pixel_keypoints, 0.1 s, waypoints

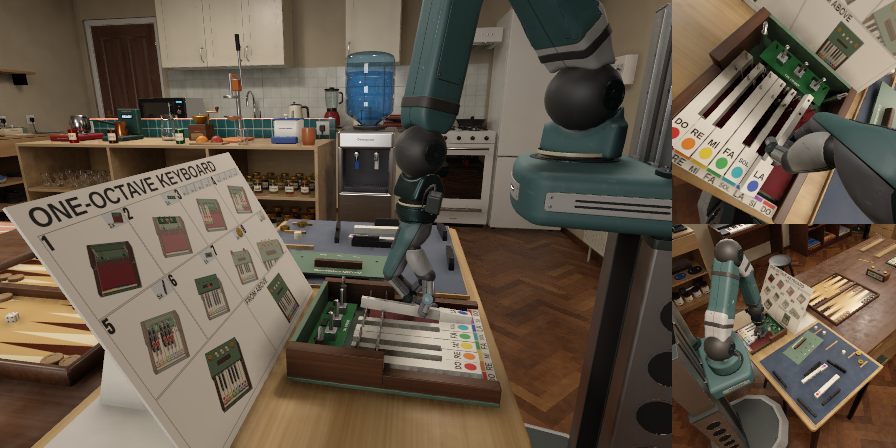R 152 125 631, 58 81 4, -75 51 41, 0, tips 45 58 111, 20 48 121, 6 40 64. Base. Camera 341, -1 -96 -28

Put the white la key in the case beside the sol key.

R552529500601617502590625502t497499502i500500500m500500501 B500500500
